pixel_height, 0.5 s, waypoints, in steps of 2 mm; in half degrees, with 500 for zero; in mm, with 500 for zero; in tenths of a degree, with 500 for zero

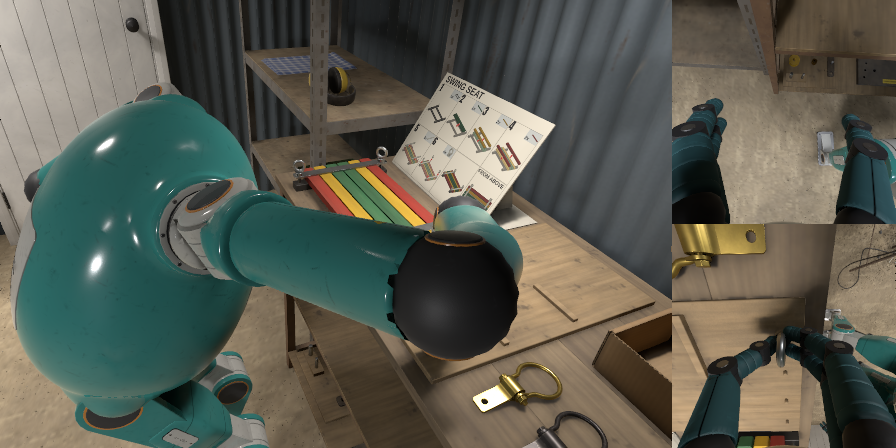R 183 573 524, 1 100 0, -92 1 -40, 2, tips 0 -12 145, 12 7 146, -12 8 147. L -278 858 1069, 47 86 19, 38 0 -92, 126, tips 0 75 145, 12 -74 147, -12 -74 147. Base. Camera 1441, 2 55 83, 100 -3 0

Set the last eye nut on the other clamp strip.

R443296461500500500498t500511495i500490495m500487494 B500500500
